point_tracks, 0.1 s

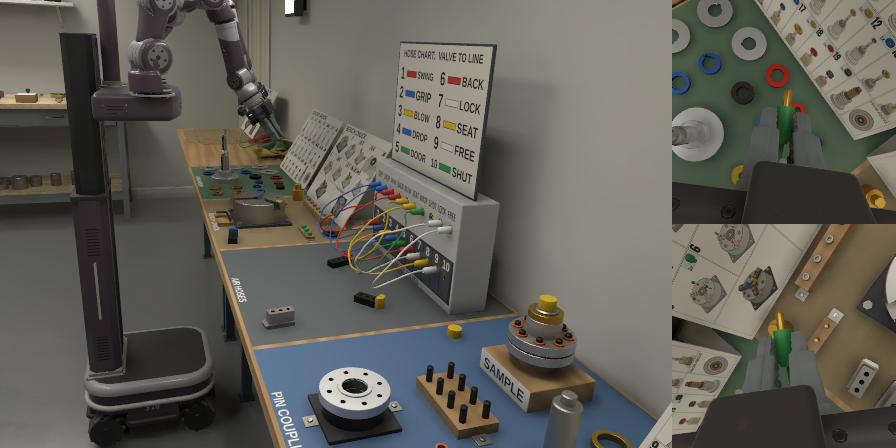R -200 -297 1867, 53 80 26, -44 53 -72, 14. L -286 -422 2100, 22 62 75, 90 18 -41, 14. Base. Camera 550, 4 -95 -31
0: (255.8, 105.0, 1.835)
1: (278.6, 133.3, 1.879)
2: (273.5, 137.4, 1.855)
10: (249.7, 87.0, 2.009)
11: (263.9, 112.8, 2.093)
12: (256.5, 112.0, 2.106)
base: (0.000, 0.000, 0.000)

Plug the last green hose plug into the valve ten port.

0: (255.9, 105.0, 1.835)
1: (277.7, 134.2, 1.874)
2: (274.6, 136.6, 1.859)
10: (249.7, 87.0, 2.009)
11: (262.4, 112.7, 2.095)
12: (258.0, 112.1, 2.103)
base: (-0.003, -0.037, -0.001)
